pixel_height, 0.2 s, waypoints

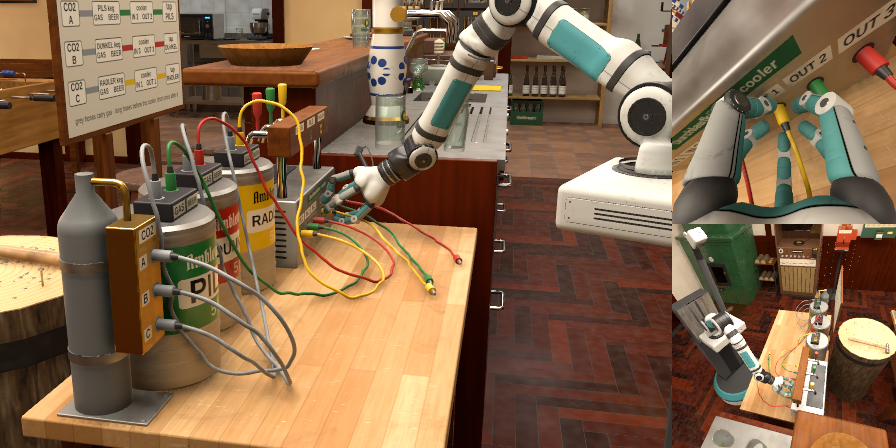R -5 471 1816, -79 59 17, 57 81 -12, 39, tips 0 -28 146, 26 -8 147, 16 22 146, -16 22 147, -26 -9 147. Base. Camera 547, 0 27 96, 100 0 0

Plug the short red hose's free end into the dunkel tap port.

R333208076500500500499t500499500i501500500m500500500r500500500l501500500 B500500500
